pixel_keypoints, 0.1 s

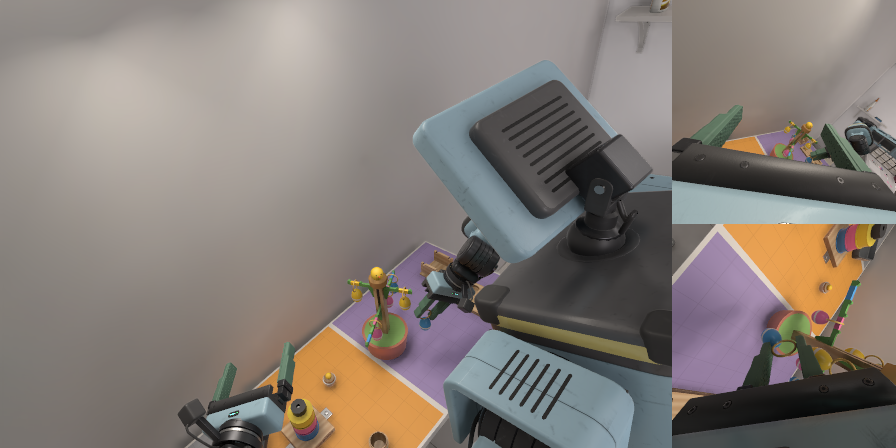R 223 221 984, -43 72 54, -89 -22 -41, 33. L -130 232 668, 4 -54 84, 88 -38 -29, 110. Base. Camera 951, -16 -80 -58

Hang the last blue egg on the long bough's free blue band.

R606608454585652462569647468 L405809500455687500392720500 B500500500
